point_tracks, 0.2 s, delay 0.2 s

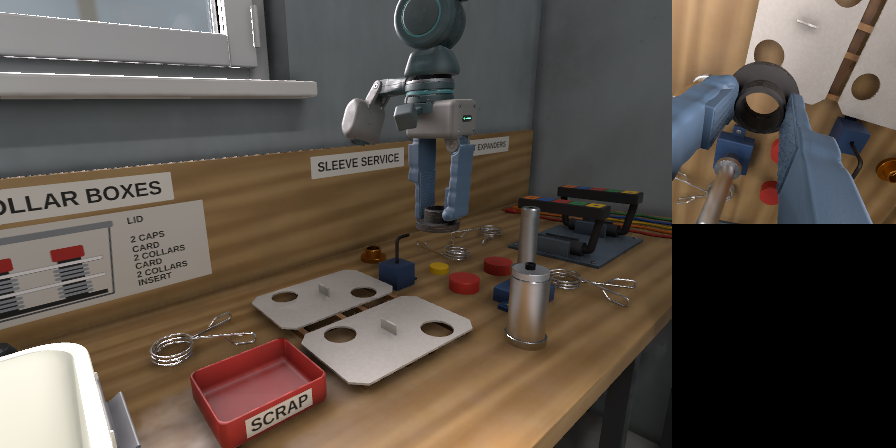R 133 -21 565, 5 97 25, -60 -17 78, 36. Camera 1099, -4 -97 -25
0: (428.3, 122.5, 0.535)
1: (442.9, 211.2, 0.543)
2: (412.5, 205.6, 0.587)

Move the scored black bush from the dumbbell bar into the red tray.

0: (369.8, 147.2, 0.498)
1: (376.6, 239.3, 0.520)
2: (366.5, 236.2, 0.535)
